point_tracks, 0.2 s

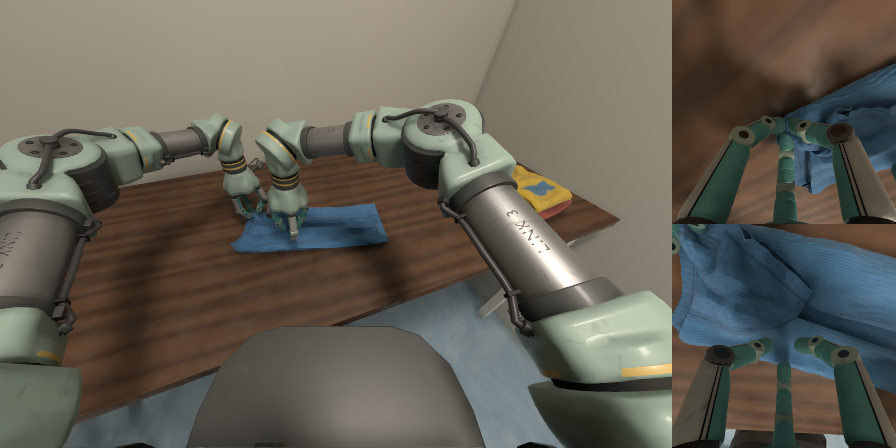R -120 11 603, -6 68 73, 98 18 -8, 28, tips 0 -22 147, 19 11 147, -19 11 147. L -257 -35 687, 3 73 68, 99 -13 10, 3, tips 0 13 144, 7 -1 147, -8 -1 146. Base. Head 0 45. Camera 1286, 0 -70 -71
0: (286.0, 192.1, 0.515)
1: (281.6, 225.3, 0.605)
2: (299.0, 228.7, 0.600)
3: (0.000, -0.022, 0.147)
4: (0.019, 0.011, 0.147)
5: (-0.019, 0.011, 0.147)
10: (238.7, 177.6, 0.605)
11: (255.2, 211.0, 0.689)
12: (247.6, 212.0, 0.686)
13: (0.000, 0.013, 0.144)
14: (0.007, -0.001, 0.147)
15: (-0.008, -0.001, 0.146)
base: (0.000, 0.000, 0.000)
head: (-0.001, 0.785)

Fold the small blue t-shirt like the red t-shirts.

0: (278.7, 201.2, 0.517)
1: (275.5, 232.7, 0.607)
2: (292.7, 236.1, 0.603)
3: (0.000, -0.022, 0.146)
10: (238.7, 177.6, 0.605)
11: (261.4, 210.2, 0.690)
12: (241.3, 212.8, 0.684)
13: (0.000, -0.013, 0.127)
14: (-0.032, 0.018, 0.109)
15: (0.030, 0.018, 0.109)
